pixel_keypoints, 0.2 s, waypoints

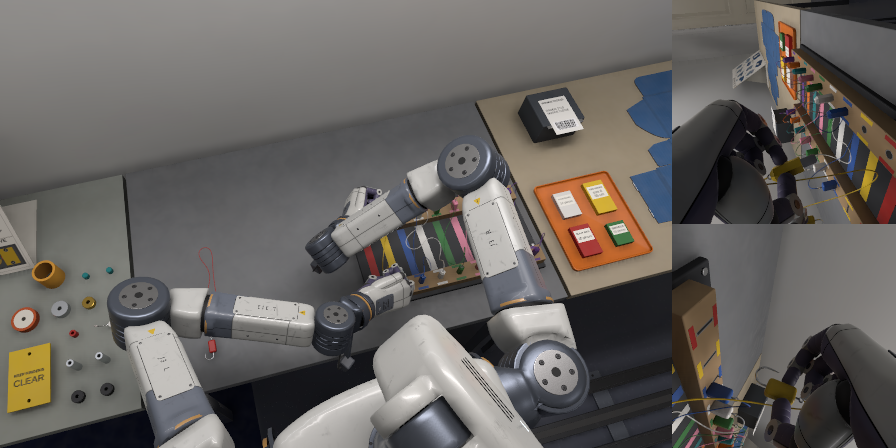R 113 -36 1164, 86 -5 51, -32 -83 45, 4, tips 18 33 106, 18 60 108, 6 45 66, -10 42 60, -21 41 54. L 110 106 1056, 5 -45 89, -100 1 6, 2, tips 18 -34 106, 18 -57 108, 6 -45 64, -10 -42 57, -22 -41 52. Base. Camera 1936, 0 -45 -89

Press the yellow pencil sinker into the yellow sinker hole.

R506484520551485516549475513t500501499i501497498m500500500r500500500l500500500 L564629530558567517566567517t500493497i501506497m500500499r500499499l500500500 B500500500
